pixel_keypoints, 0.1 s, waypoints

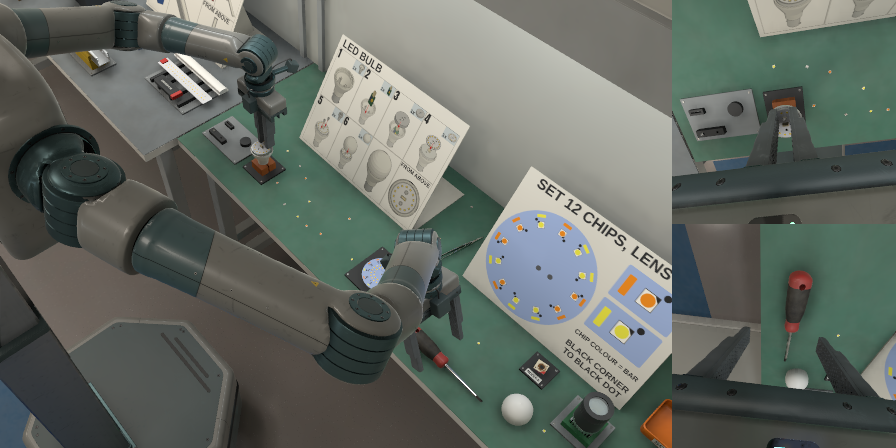R 203 248 1328, 22 79 57, 78 -50 39, 100. L -172 -208 1644, -1 61 80, 66 60 -45, 17. Base. Camera 1277, 0 -61 -79

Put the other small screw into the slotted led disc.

R591620499578709500621658500 L420311498430372498421360498 B500501500
